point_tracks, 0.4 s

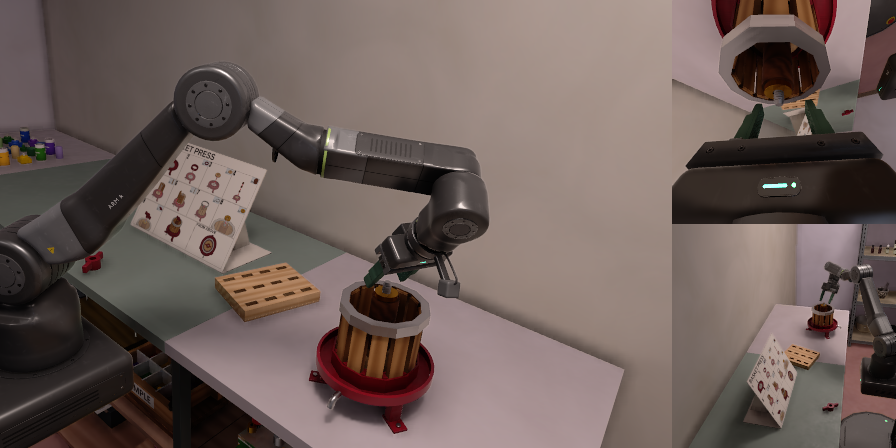R 90 93 852, -37 51 78, -87 10 -48, 60. Base. Camera 643, 11 -92 -38
0: (420.8, 243.4, 0.759)
1: (404.4, 272.7, 0.871)
2: (367.0, 279.3, 0.834)
base: (0.000, 0.000, 0.000)

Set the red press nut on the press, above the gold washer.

0: (405.9, 227.0, 0.752)
1: (387.2, 274.0, 0.842)
2: (364.3, 281.1, 0.809)
